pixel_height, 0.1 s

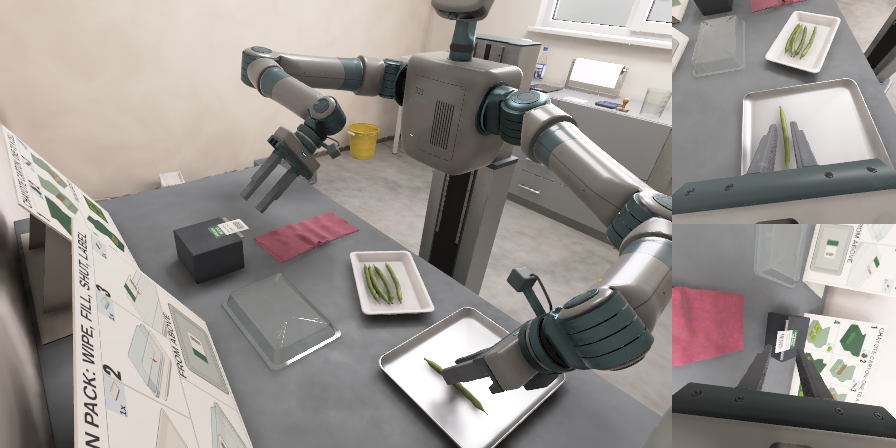R -165 443 836, -62 64 -46, -52 -77 -38, 45. L 216 529 449, -34 82 46, 80 0 60, 25. Base. Camera 567, 2 51 86, 100 -4 0

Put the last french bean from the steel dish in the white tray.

R253199124 L455376023500500500500 B500500500
